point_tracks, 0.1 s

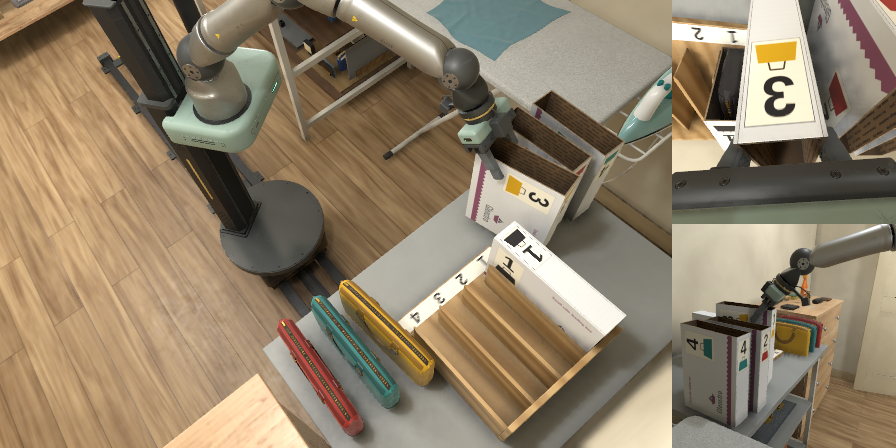R 344 -124 1038, 55 70 46, 65 -70 30, 57. Base. Camera 1142, -13 -49 -86
0: (480.5, 114.1, 0.983)
1: (494.8, 174.4, 1.027)
2: (515.8, 148.8, 1.050)
base: (0.000, 0.000, 0.000)

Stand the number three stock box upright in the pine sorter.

0: (480.4, 113.0, 0.981)
1: (495.4, 172.7, 1.025)
2: (515.3, 148.5, 1.046)
